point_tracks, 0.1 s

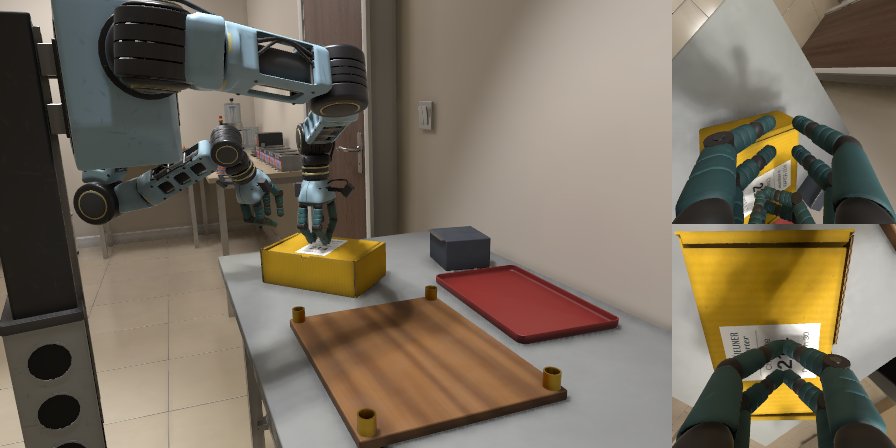R -38 31 1135, 4 97 24, -48 23 -85, 0, tips 18 -6 130, 19 4 130, -19 4 130, -19 -6 130. L -156 -18 1203, 32 65 68, 38 -75 54, 16, tips 19 16 131, 19 -16 131, -19 -16 131, -19 16 131. Base. Camera 401, -4 -97 -24
0: (315.3, 183.9, 1.106)
1: (320.0, 235.9, 1.143)
2: (315.5, 238.1, 1.126)
3: (0.018, -0.006, 0.130)
4: (0.019, 0.004, 0.130)
5: (-0.019, 0.004, 0.130)
6: (-0.019, -0.006, 0.130)
10: (246.8, 179.4, 1.121)
11: (272.5, 209.9, 1.213)
12: (265.7, 221.2, 1.194)
13: (0.019, 0.016, 0.131)
14: (0.019, -0.016, 0.131)
15: (-0.019, -0.016, 0.131)
16: (-0.019, 0.016, 0.131)
base: (0.000, 0.000, 0.000)

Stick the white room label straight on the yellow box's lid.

0: (310.7, 189.9, 1.090)
1: (315.5, 242.5, 1.126)
2: (310.9, 244.8, 1.109)
3: (0.018, 0.005, 0.124)
4: (0.019, -0.013, 0.120)
5: (-0.019, -0.013, 0.120)
6: (-0.019, 0.011, 0.121)
10: (246.7, 179.4, 1.121)
11: (272.3, 209.9, 1.213)
12: (265.6, 221.2, 1.193)
15: (-0.019, -0.017, 0.131)
16: (-0.019, 0.017, 0.131)
